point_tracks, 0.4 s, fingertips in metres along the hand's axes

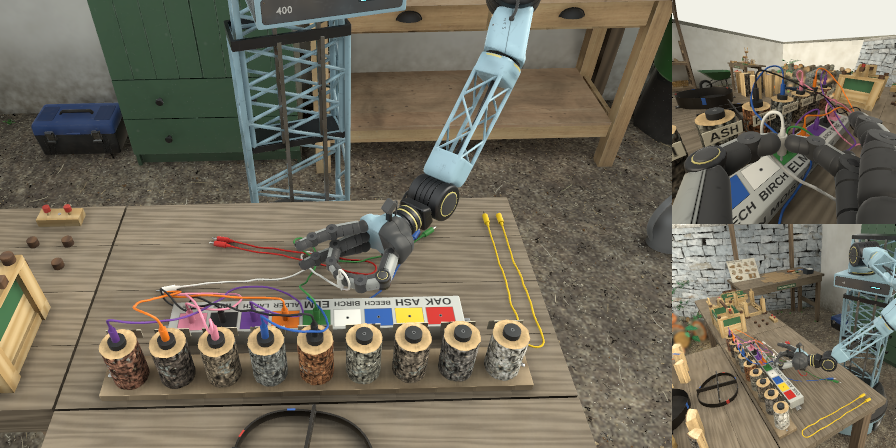R 8 102 1102, -70 57 -42, -71 -48 52, 4, tips 0 -16 159, 30 93 177, 0 11 162, -30 94 177. Camera 1751, -1 -73 -69
0: (381.9, 239.9, 1.153)
1: (343.8, 280.3, 1.096)
2: (334.8, 273.5, 1.108)
3 thumb: (0.000, -0.016, 0.159)
4 index: (0.030, 0.093, 0.177)
5 middle: (0.000, 0.011, 0.162)
6 ring: (-0.030, 0.094, 0.177)

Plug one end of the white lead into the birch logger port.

0: (390.6, 264.1, 1.156)
1: (352.4, 303.8, 1.096)
2: (344.8, 298.0, 1.106)
3 thumb: (0.000, 0.004, 0.146)
4 index: (0.030, 0.094, 0.176)
5 middle: (0.000, -0.020, 0.139)
6 ring: (-0.030, 0.094, 0.176)
